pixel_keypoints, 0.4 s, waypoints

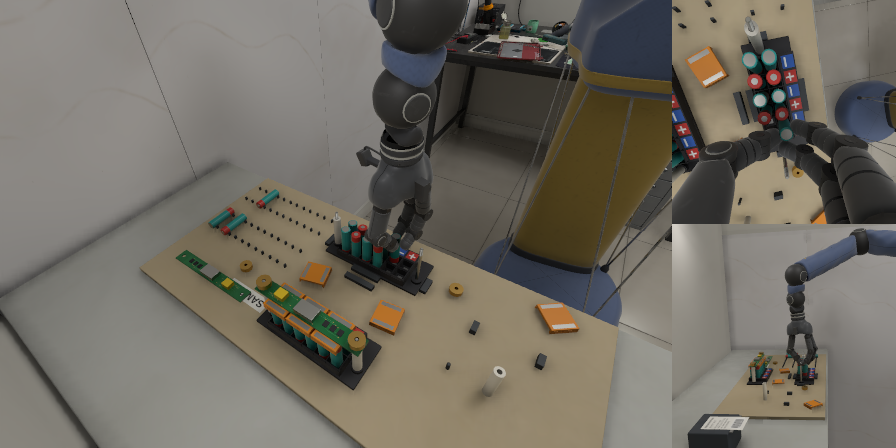R 110 25 602, 10 69 72, 77 -51 38, 2, tips 0 -15 176, 15 17 179, -15 4 175. Base. Camera 529, -5 -74 -67

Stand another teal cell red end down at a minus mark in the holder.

R563450514557529514563522510t500507498i500486495m500500500 B500500500
